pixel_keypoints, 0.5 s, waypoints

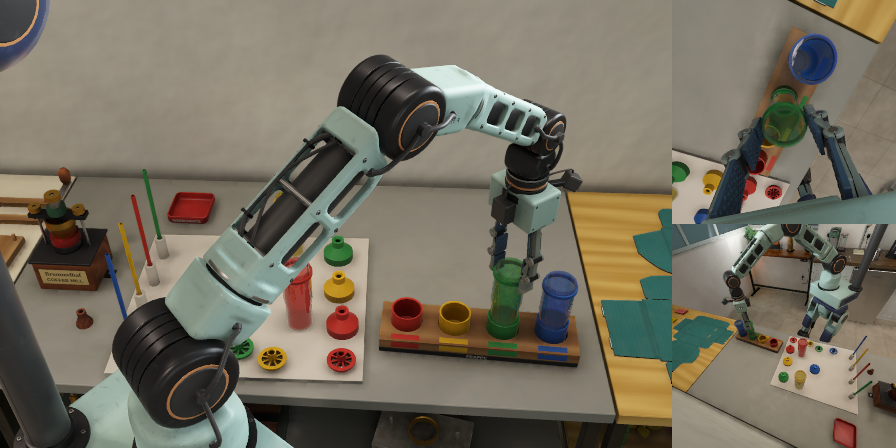R 294 77 1281, 3 77 64, 53 53 -66, 56. Base. Camera 1058, -3 -77 -64

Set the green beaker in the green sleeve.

R679505515657567513685603516
